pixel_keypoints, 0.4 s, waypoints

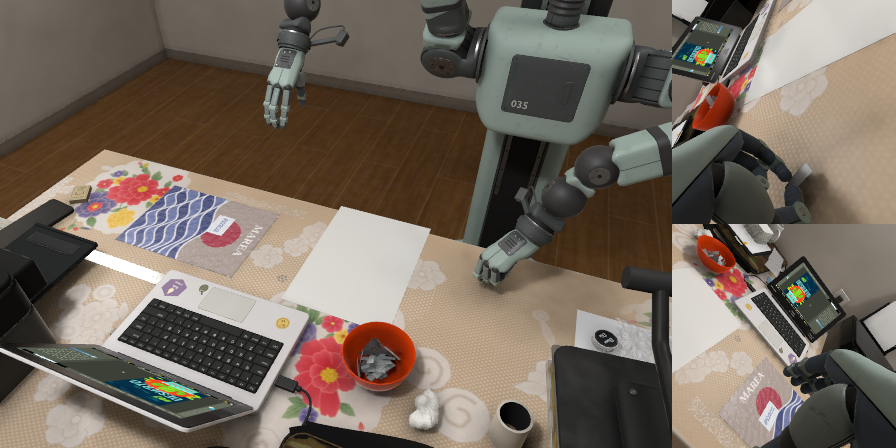R -88 -223 967, 1 75 66, -39 61 -69, 81, tips 13 -10 103, 18 89 104, 3 90 105, -11 90 102. L 290 106 910, 1 75 66, 92 -27 29, 2, tips 15 -28 91, 15 -47 92, 6 -38 52, -9 -35 48. Camera 696, -1 -75 -66

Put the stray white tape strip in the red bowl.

R451244500466315500444350500 L668501488657572488651575490t500493496i501507496m500500501r500499499
